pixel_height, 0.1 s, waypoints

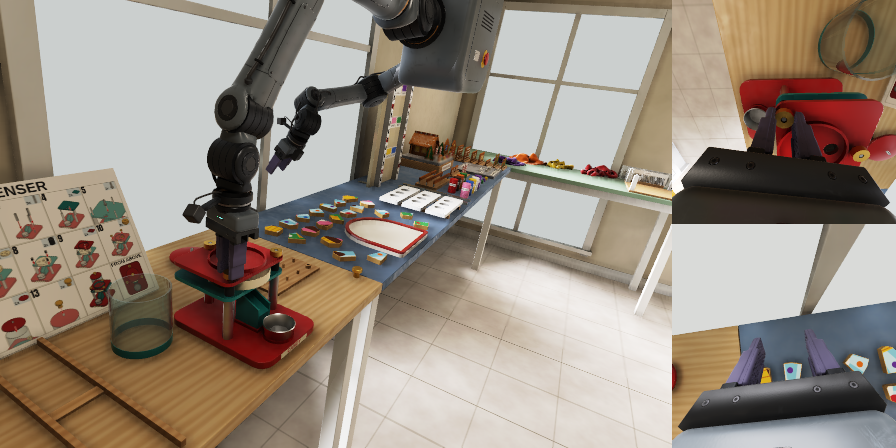R -163 352 1431, -46 84 30, 49 -4 87, 57. L -152 379 713, 1 100 0, -75 1 66, 25. Base. Camera 550, 4 35 94, 99 -12 0

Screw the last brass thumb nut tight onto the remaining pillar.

R275166198500501500499 L229267172499579500487 B500500500
